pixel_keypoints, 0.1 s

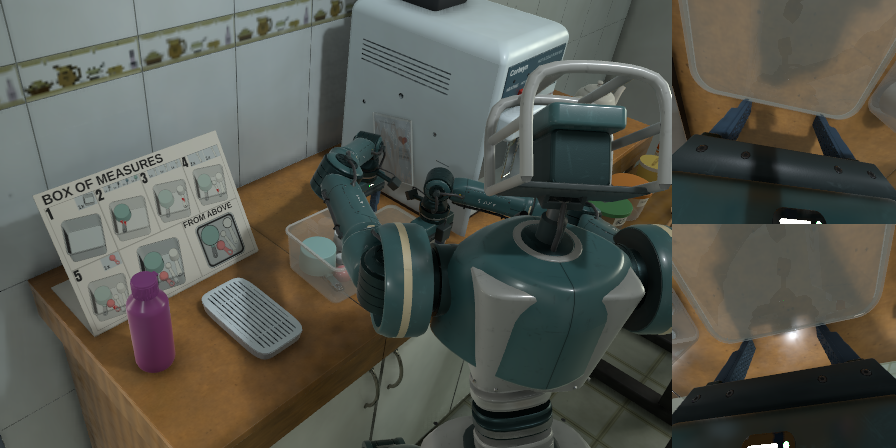R 216 80 1508, -6 81 59, 71 -38 59, 86. L 64 -23 1628, -6 80 60, -71 39 -59, 86. Base. Camera 956, 6 -80 -59

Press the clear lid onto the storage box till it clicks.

R593484503570558503599530505 L531427497515497498541476494 B500500500
